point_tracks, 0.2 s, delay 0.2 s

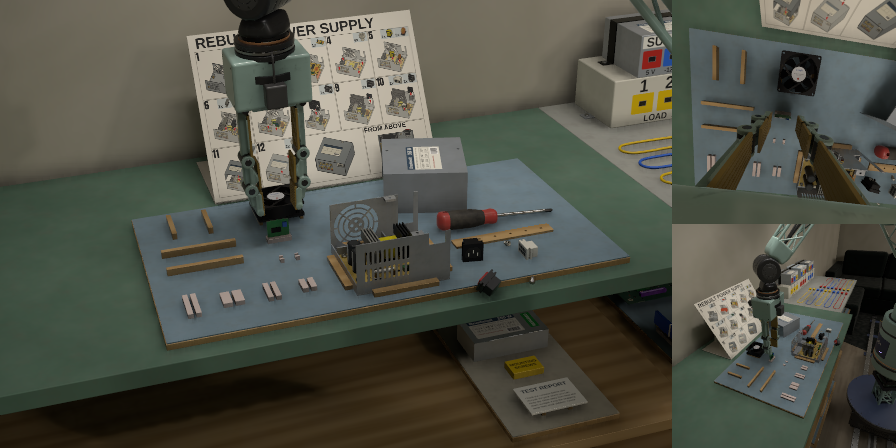R -94 -46 1667, 5 88 47, 96 -18 23, 49. Base. Camera 816, -3 -89 -46
0: (270.2, 124.2, 1.610)
1: (254.8, 197.6, 1.659)
2: (296.9, 190.3, 1.675)
base: (0.000, 0.000, 0.000)

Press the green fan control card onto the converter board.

0: (270.5, 127.6, 1.613)
1: (253.8, 200.0, 1.664)
2: (295.8, 193.2, 1.680)
